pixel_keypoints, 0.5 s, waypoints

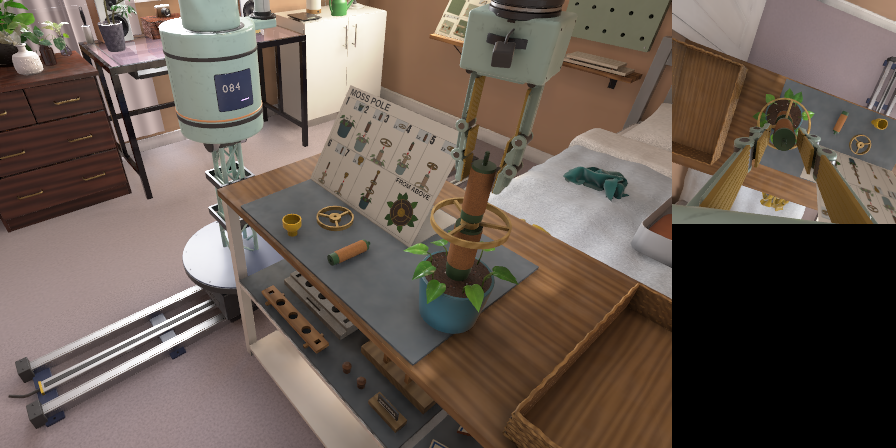R 242 -88 708, -2 80 60, -78 -39 49, 52. Camera 698, 2 -80 -60

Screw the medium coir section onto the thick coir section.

R663314500659427507631412494
